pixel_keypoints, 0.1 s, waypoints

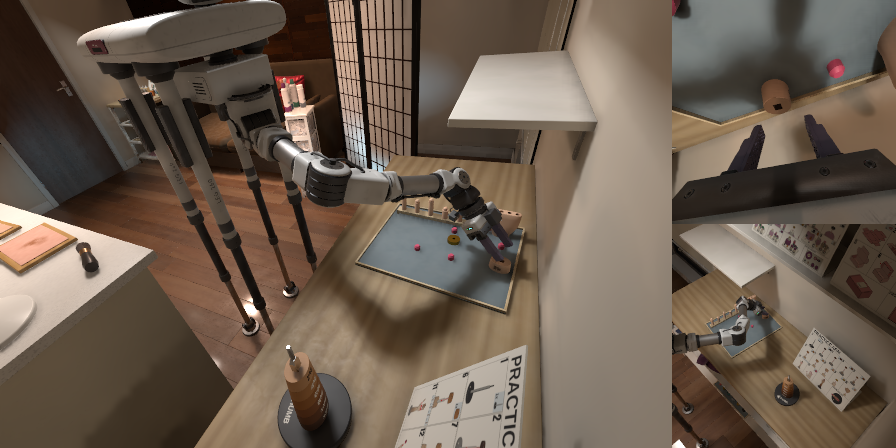R 447 68 827, 60 80 2, 67 -52 53, 56. Base. Camera 680, -14 -79 -60

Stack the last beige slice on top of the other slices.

R637486504658552505669528504 B501500500
